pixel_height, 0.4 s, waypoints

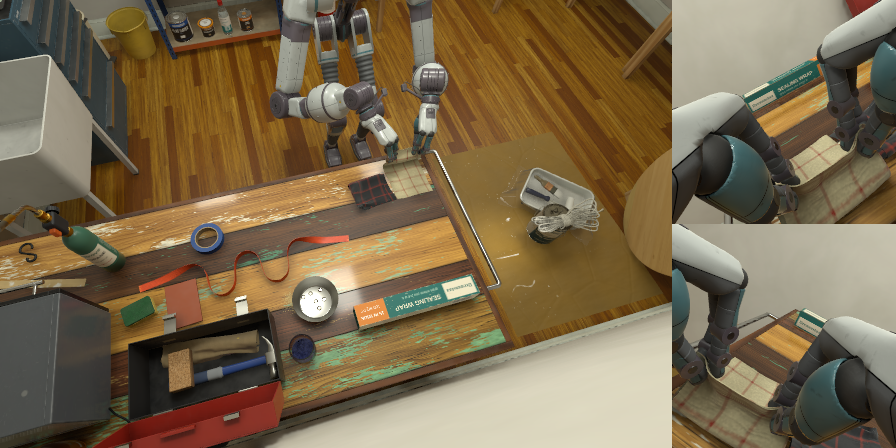R 212 1109 837, 28 94 -19, 42 -30 -86, 0, tips 21 48 154, 31 63 155, 5 60 154. L 311 1109 868, -14 94 -32, -9 31 95, 0, tips 21 -47 154, 31 -63 155, 6 -60 154. Base. Camera 1192, 0 90 44, 100 0 0

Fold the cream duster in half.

R392158091515500504500t505534486i498478490m502490495 L418151089515500505500t504468487i497522490m501508496 B500500500
